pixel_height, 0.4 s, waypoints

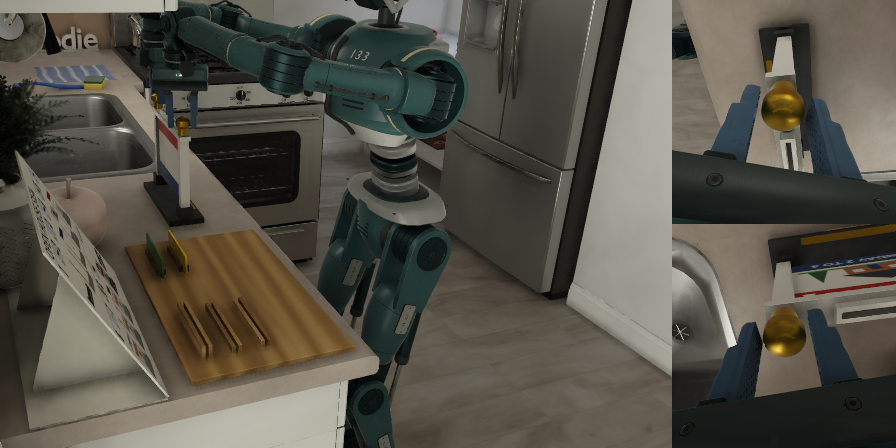R -395 462 1755, 0 100 0, 52 0 -86, 37. L -302 462 1556, 1 100 0, -99 1 -11, 37. Base. Camera 696, 2 40 92, 100 -6 0

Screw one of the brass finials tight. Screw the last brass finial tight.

R157096233500560500483 L181121233501559501482
